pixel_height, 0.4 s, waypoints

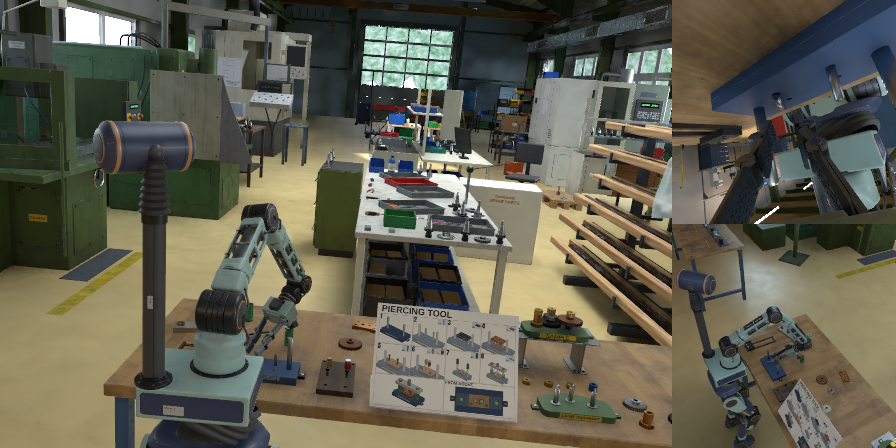R -191 832 1736, -42 54 -73, 87 -1 -50, 25. Base. Camera 906, 2 23 97, 100 -8 0

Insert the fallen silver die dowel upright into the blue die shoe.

R254355045500498499500 B500500500
